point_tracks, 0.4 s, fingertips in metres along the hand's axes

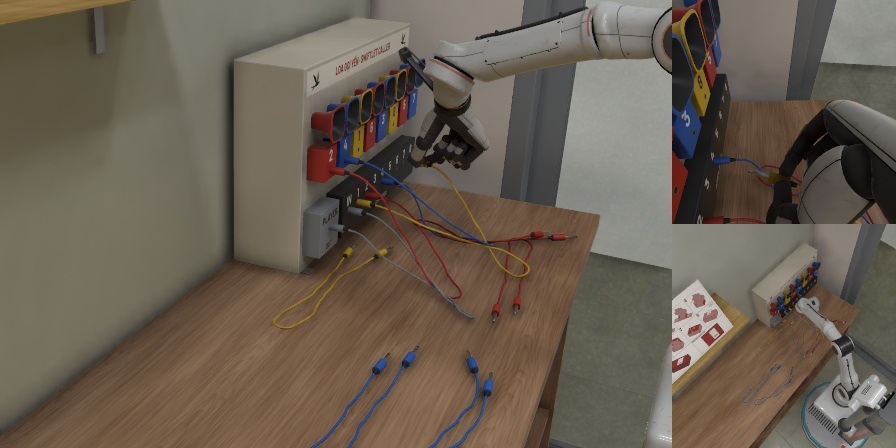R 176 -115 1712, -42 71 57, 71 -13 69, 0, tips 24 51 155, 26 78 157, 9 64 89, -14 61 79, -31 59 72. Base. Camera 684, 4 -93 -37
0: (453.4, 118.6, 1.645)
1: (420.3, 165.9, 1.706)
2: (426.7, 165.1, 1.719)
3 thumb: (0.024, 0.051, 0.155)
4 index: (0.026, 0.078, 0.157)
5 middle: (0.009, 0.064, 0.089)
6 ring: (-0.014, 0.061, 0.079)
7 little: (-0.031, 0.059, 0.072)
base: (0.000, 0.000, 0.000)

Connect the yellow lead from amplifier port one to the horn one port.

0: (434.7, 106.0, 1.596)
1: (398.8, 157.9, 1.638)
2: (403.6, 157.1, 1.655)
3 thumb: (0.026, 0.064, 0.149)
4 index: (0.028, 0.066, 0.150)
6 ring: (-0.014, 0.062, 0.079)
